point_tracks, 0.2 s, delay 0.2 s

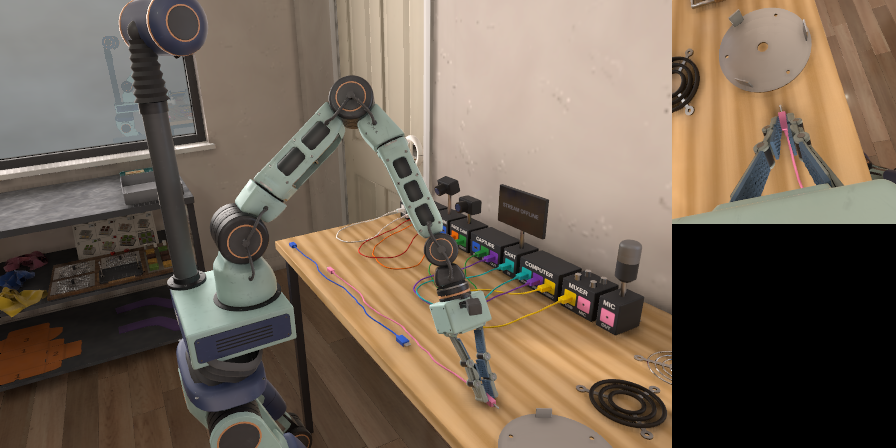R 287 319 955, 28 95 -10, -89 22 -40, 12. Base. Camera 685, -6 -93 -36
0: (464.3, 327.3, 0.967)
1: (489.7, 384.9, 0.962)
2: (477.1, 390.8, 0.949)
base: (0.000, 0.000, 0.000)

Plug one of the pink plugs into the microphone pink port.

0: (466.2, 318.6, 0.964)
1: (490.6, 376.6, 0.958)
2: (483.0, 380.6, 0.948)
